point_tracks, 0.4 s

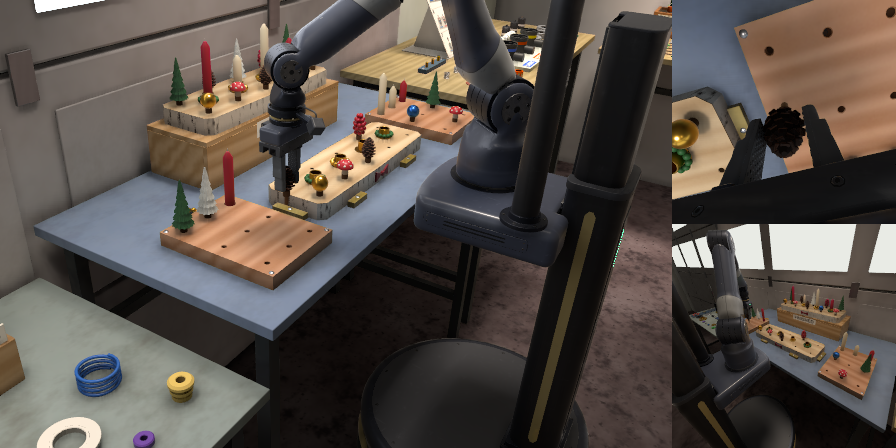R -95 -84 1265, -3 87 49, -51 40 -76, 35. Base. Camera 680, 4 -87 -49
0: (285.7, 120.7, 1.206)
1: (293.9, 174.7, 1.285)
2: (277.6, 184.7, 1.244)
base: (0.000, 0.000, 0.000)

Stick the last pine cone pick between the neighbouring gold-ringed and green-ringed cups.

0: (298.2, 99.7, 1.290)
1: (304.8, 151.7, 1.369)
2: (290.8, 159.9, 1.330)
